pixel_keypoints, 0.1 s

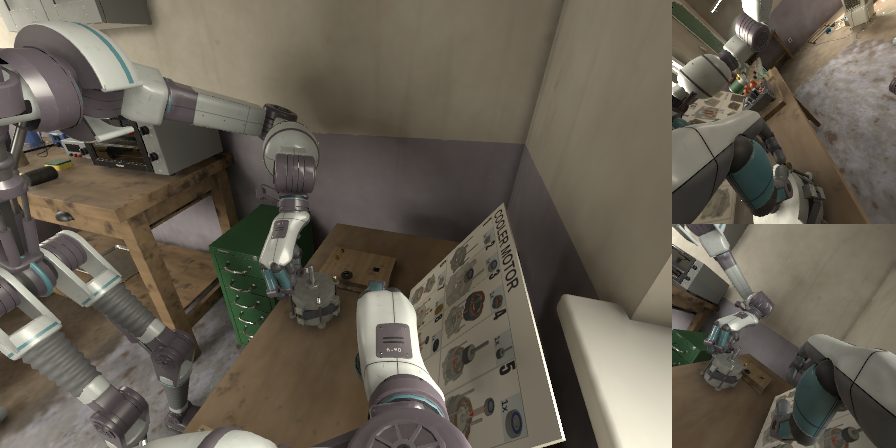R 61 164 438, 11 42 90, 7 -91 41, 19, tips 24 31 133, 25 86 135, 8 54 93. L -95 143 664, 22 87 45, 29 -50 82, 0, tips 24 -46 133, 27 -71 135, 9 -55 81. Base. Camera 535, -4 -86 -51

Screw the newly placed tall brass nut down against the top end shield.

R544654500t500499500i500500500m500501500 L442527509459594498453602502t501495498i502508496m500500498 B500500500
